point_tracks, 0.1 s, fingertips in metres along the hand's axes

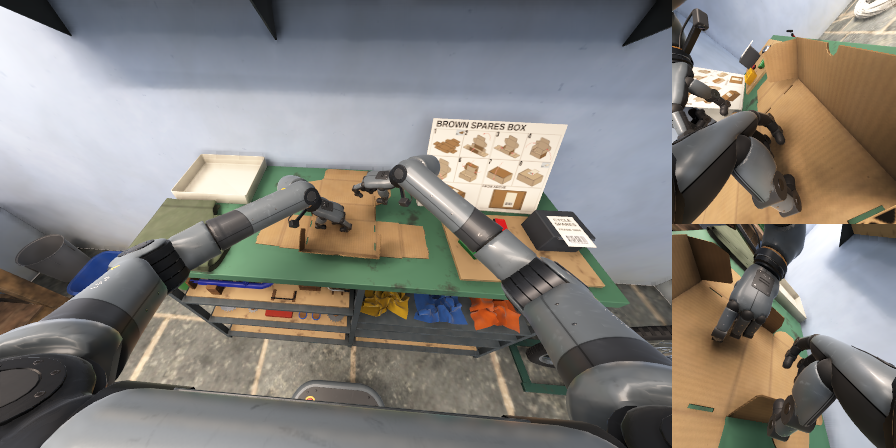R 116 -88 769, -4 43 90, -90 -41 16, 28, tips 17 15 108, 27 77 109, 6 44 75, -13 41 67. L -9 15 778, 3 49 87, -100 -1 4, 28, tips 18 -15 108, 27 -77 108, 6 -44 75, -13 -40 67. Base. Head 4 50. Camera 608, 0 -64 -76
0: (375.7, 175.4, 0.661)
1: (375.2, 200.0, 0.765)
2: (362.2, 194.5, 0.773)
3 thumb: (0.017, 0.015, 0.108)
4 index: (0.027, 0.077, 0.109)
5 middle: (0.006, 0.044, 0.075)
6 ring: (-0.013, 0.041, 0.067)
10: (330.9, 208.3, 0.673)
11: (325.4, 227.3, 0.779)
12: (339.3, 227.4, 0.777)
13 thumb: (0.018, -0.015, 0.108)
14 index: (0.027, -0.077, 0.108)
15 middle: (0.006, -0.044, 0.075)
16 ring: (-0.013, -0.040, 0.067)
base: (0.000, 0.000, 0.000)
head: (0.071, 0.874)

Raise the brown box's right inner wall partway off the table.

0: (391.2, 177.5, 0.643)
1: (388.4, 202.7, 0.747)
2: (375.1, 197.1, 0.755)
6 ring: (-0.013, 0.040, 0.067)
10: (331.2, 212.4, 0.688)
11: (324.0, 230.6, 0.793)
12: (339.6, 231.0, 0.792)
13 thumb: (0.017, -0.014, 0.107)
14 index: (0.028, -0.089, 0.114)
base: (0.000, 0.000, 0.001)
